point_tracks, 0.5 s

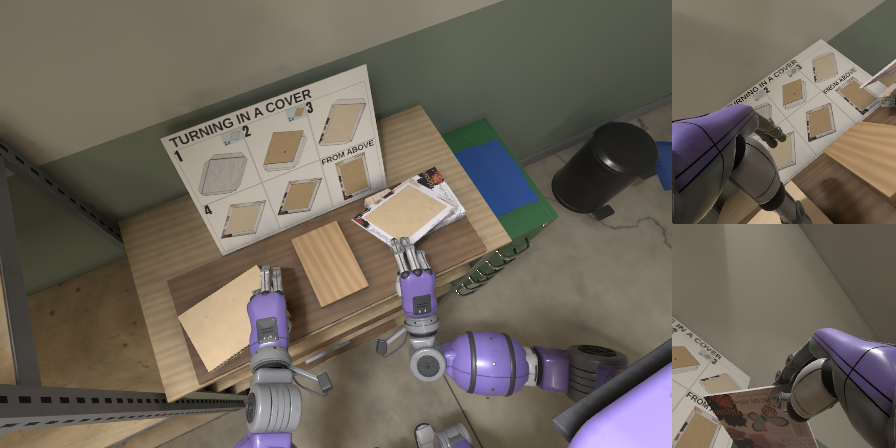R 124 43 812, -17 -83 54, -3 -54 -84, 0, tips 15 40 123, 24 53 125, 6 52 125, -10 43 55. L -113 141 795, -9 -14 98, 16 97 16, 92, tips 15 7 125, 23 -100 126, 7 -100 125, -10 -40 66. Base. Camera 900, 0 -40 -92
0: (415.0, 301.9, 0.748)
1: (397.9, 247.3, 0.820)
2: (398.9, 242.2, 0.803)
3: (0.015, 0.040, 0.123)
4: (0.024, 0.053, 0.125)
5: (0.006, 0.052, 0.125)
6: (-0.010, 0.043, 0.055)
10: (272.8, 320.2, 0.677)
11: (281.3, 324.0, 0.804)
12: (270.8, 268.7, 0.786)
13: (0.015, 0.007, 0.125)
14: (0.023, -0.100, 0.126)
15: (0.007, -0.100, 0.125)
16: (-0.010, -0.040, 0.066)
base: (0.000, 0.000, 0.000)

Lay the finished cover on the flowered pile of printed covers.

0: (403.8, 289.9, 0.753)
1: (406.1, 236.6, 0.826)
2: (407.7, 231.3, 0.810)
3: (0.019, 0.067, 0.110)
4: (0.020, 0.037, 0.118)
5: (0.005, 0.037, 0.116)
6: (-0.010, 0.043, 0.056)
10: (272.8, 320.4, 0.677)
11: (281.3, 324.2, 0.804)
12: (270.8, 268.8, 0.786)
13: (0.015, 0.006, 0.125)
14: (0.024, -0.100, 0.126)
15: (0.007, -0.099, 0.125)
